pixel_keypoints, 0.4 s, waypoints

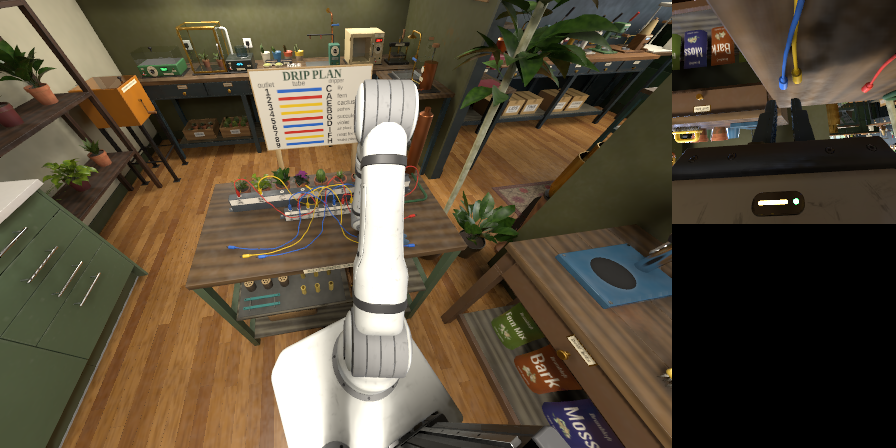R 253 56 831, 76 34 55, -13 -75 65, 16. Base. Head -26 49. Camera 719, 0 -66 -75

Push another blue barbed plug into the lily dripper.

R554510538574533532572521531 B500500500
